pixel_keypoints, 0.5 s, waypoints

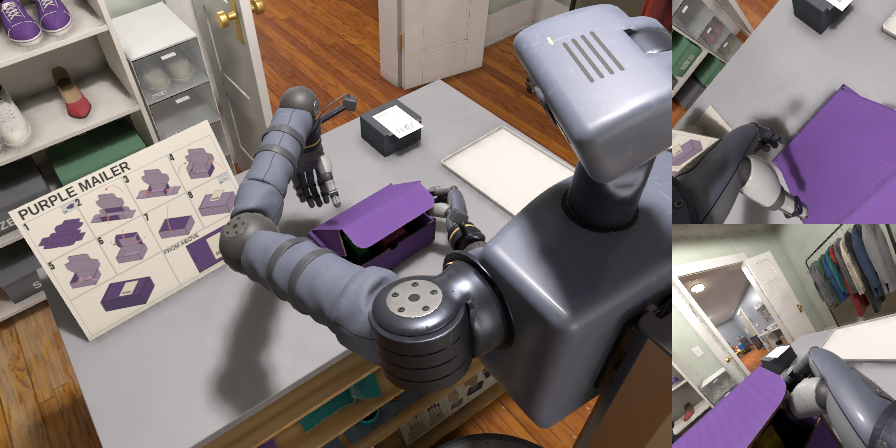R 176 -58 1248, -75 -20 64, 53 -76 38, 0, tips 15 39 124, 19 54 127, 4 52 125, -12 47 120, -27 50 109. L -14 -50 1201, 35 92 18, 27 8 -96, 91, tips 15 6 125, 21 -99 126, 4 -100 125, -12 -100 122, -28 -100 105. Base. Camera 988, -8 -68 -73

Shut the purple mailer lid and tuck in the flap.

R630473502578465502583454502t497516494i500484494m500500500r500500500l500500500 L506379549530458545517458543t500500500m500500500r500500500l500500500 B500500500
